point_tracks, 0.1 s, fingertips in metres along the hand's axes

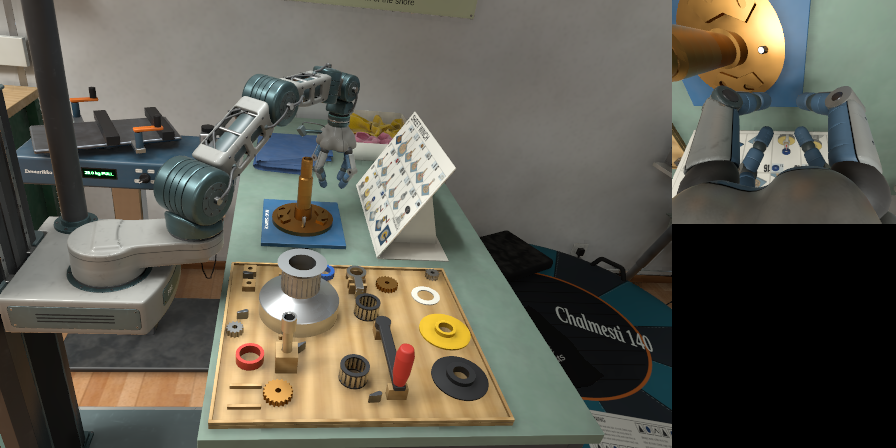R -10 -129 1426, -10 87 47, 63 -31 71, 53, tips 0 -36 158, 35 0 158, 0 36 157, -35 0 158. Base. Camera 1550, 10 -86 -50
0: (335.7, 137.1, 1.369)
1: (323.0, 180.6, 1.400)
2: (339.4, 174.3, 1.452)
3 thumb: (0.000, -0.036, 0.158)
4 index: (0.035, 0.000, 0.158)
5 middle: (0.000, 0.036, 0.157)
6 ring: (-0.035, 0.000, 0.158)
base: (0.000, 0.000, 0.000)

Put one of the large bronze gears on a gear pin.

0: (347.2, 140.1, 1.319)
1: (333.5, 185.0, 1.352)
2: (350.3, 178.0, 1.404)
3 thumb: (0.000, -0.037, 0.158)
4 index: (0.036, 0.000, 0.158)
6 ring: (-0.036, 0.000, 0.158)
